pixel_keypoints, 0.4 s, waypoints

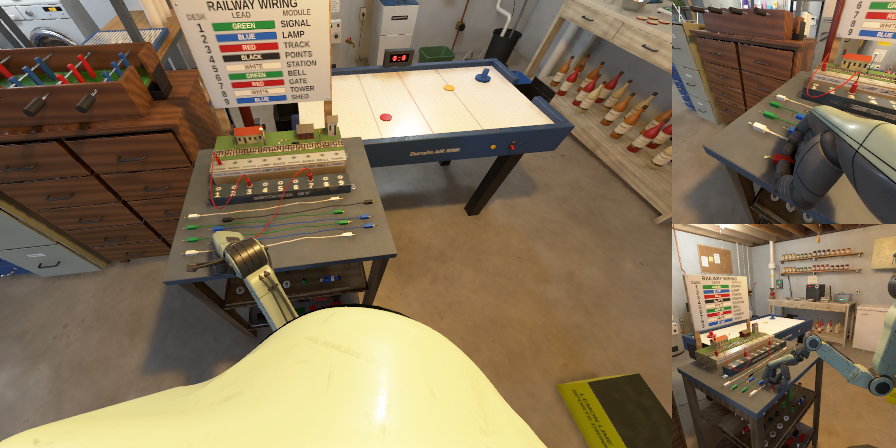R -351 116 741, -48 61 63, -28 -78 56, 0, tips 23 41 128, 25 68 130, 8 52 86, -13 49 76. Base. Camera 668, 0 -58 -81

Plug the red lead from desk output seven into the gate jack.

R382515461381555482381546482t501516492i503485491m500500494r500501495 B500500500
